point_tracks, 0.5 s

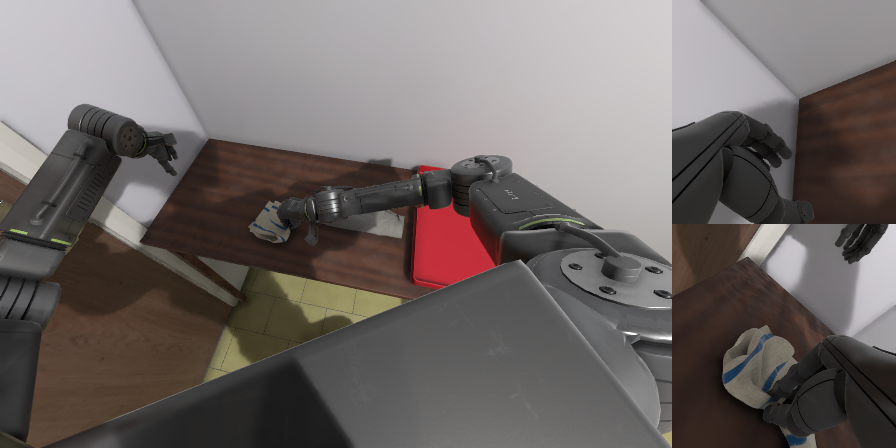R -136 1 707, -20 42 89, -89 -45 1, 0, tips 14 29 105, 19 41 105, 2 40 106, -11 38 103, -24 40 92. L -408 -151 616, 0 50 86, 34 81 -47, 43, tips 13 -11 105, 18 -67 105, 3 -67 105, -10 -67 102, -23 -69 92. Base. Camera 630, 0 -50 -86
0: (288.7, 202.6, 0.600)
1: (290.5, 225.0, 0.706)
2: (284.3, 221.8, 0.707)
3: (0.014, 0.029, 0.105)
4: (0.019, 0.041, 0.105)
5: (0.002, 0.040, 0.106)
6: (-0.011, 0.038, 0.103)
7: (-0.024, 0.040, 0.092)
10: (138.4, 121.3, 0.512)
11: (171.6, 171.6, 0.601)
12: (170.9, 154.1, 0.631)
13: (0.013, -0.011, 0.105)
14: (0.018, -0.067, 0.105)
15: (0.003, -0.067, 0.105)
16: (-0.010, -0.067, 0.102)
17: (-0.023, -0.069, 0.092)
base: (0.000, 0.000, 0.000)

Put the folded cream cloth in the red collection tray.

0: (285.1, 193.5, 0.572)
1: (287.6, 218.2, 0.678)
2: (281.1, 215.0, 0.678)
3: (0.016, 0.055, 0.093)
4: (0.016, 0.027, 0.098)
5: (0.004, 0.031, 0.101)
10: (138.3, 121.2, 0.512)
11: (171.6, 171.6, 0.601)
12: (170.9, 154.0, 0.630)
13: (0.012, -0.011, 0.105)
14: (0.018, -0.066, 0.105)
15: (0.004, -0.068, 0.105)
